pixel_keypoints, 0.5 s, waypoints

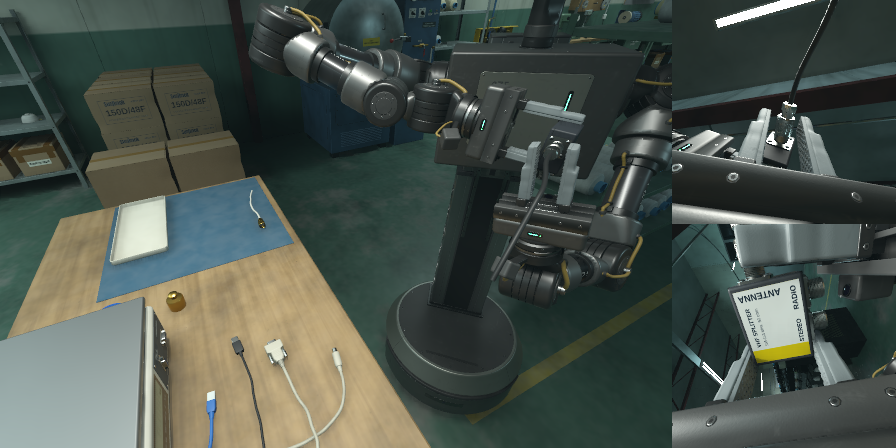R 325 -119 453, 76 41 -50, -9 83 54, 55. L 270 -87 393, -17 -85 -50, 75 22 -62, 29. Camera 513, -3 -82 -57

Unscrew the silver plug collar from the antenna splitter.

R643345499736342505714408493 L705514490725395521705394477
